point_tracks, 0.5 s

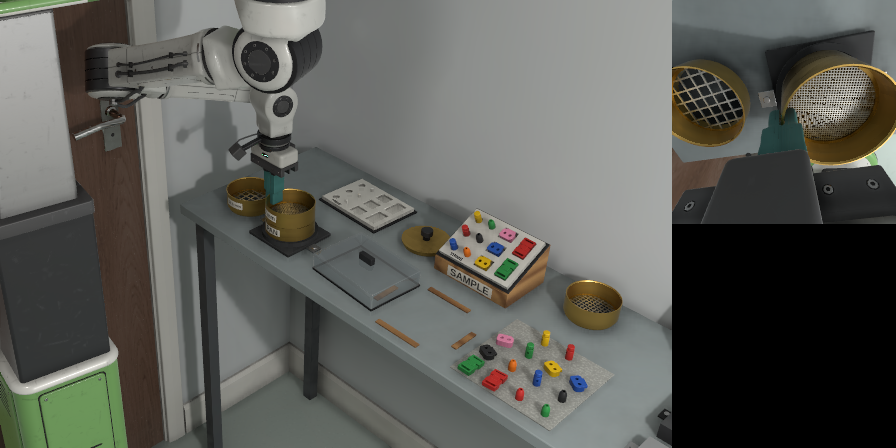R -131 -59 1941, -4 84 54, 71 40 -58, 3. Base. Camera 1076, 4 -84 -54
0: (273.3, 144.8, 1.876)
1: (269.5, 192.9, 1.948)
2: (276.9, 197.2, 1.934)
base: (0.000, 0.000, 0.000)

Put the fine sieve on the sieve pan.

0: (272.9, 145.7, 1.877)
1: (266.6, 192.3, 1.954)
2: (279.4, 199.6, 1.930)
